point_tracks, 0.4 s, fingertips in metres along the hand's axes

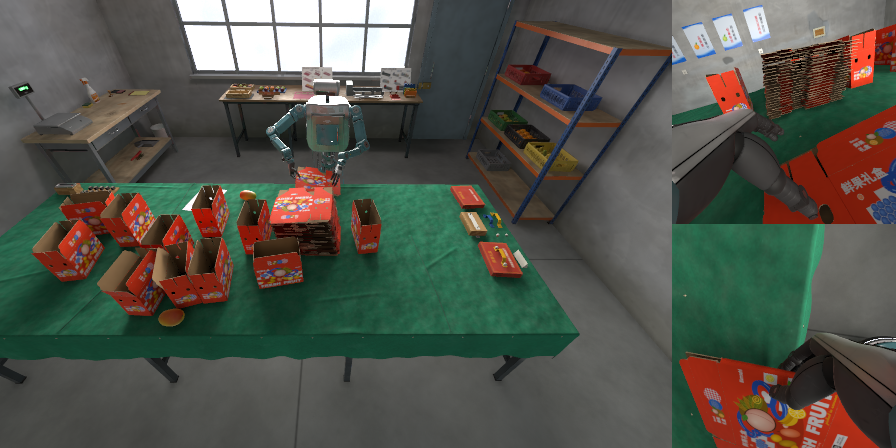R -303 -380 2266, 73 64 -23, -33 62 71, 5, tips 15 35 124, 21 55 125, 4 56 125. L -28 -335 2182, -46 80 39, -15 -51 85, 96, tips 15 12 123, 21 -105 124, 4 -106 126. Base. Camera 1322, 1 -74 -67
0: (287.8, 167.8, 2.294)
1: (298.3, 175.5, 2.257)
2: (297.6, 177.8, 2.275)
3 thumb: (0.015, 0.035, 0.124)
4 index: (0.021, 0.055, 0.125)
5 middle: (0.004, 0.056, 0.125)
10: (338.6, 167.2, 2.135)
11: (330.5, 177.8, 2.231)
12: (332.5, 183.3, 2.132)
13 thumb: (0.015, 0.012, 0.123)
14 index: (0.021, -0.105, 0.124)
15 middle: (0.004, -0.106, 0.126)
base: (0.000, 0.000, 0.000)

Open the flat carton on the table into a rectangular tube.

0: (287.8, 167.8, 2.294)
1: (298.2, 175.7, 2.259)
2: (297.6, 177.5, 2.273)
3 thumb: (0.018, 0.052, 0.118)
4 index: (0.020, 0.043, 0.120)
5 middle: (0.005, 0.050, 0.123)
10: (334.0, 169.2, 2.141)
11: (328.6, 181.6, 2.237)
12: (328.9, 185.5, 2.130)
14 index: (0.021, -0.106, 0.124)
15 middle: (0.004, -0.107, 0.126)
